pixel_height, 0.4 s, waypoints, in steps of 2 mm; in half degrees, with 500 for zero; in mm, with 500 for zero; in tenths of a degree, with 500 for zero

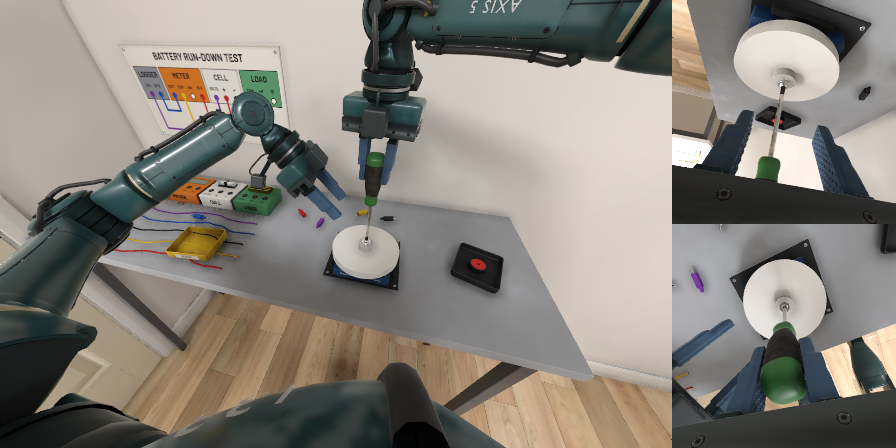R 68 189 356, -1 100 1, 90 1 -43, 29. L 2 260 371, 64 76 -10, 17 -1 99, 56. Base. Camera 1243, 0 65 76, 100 0 0

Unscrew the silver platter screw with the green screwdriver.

R376176524499385498471 L336202491 B500500500
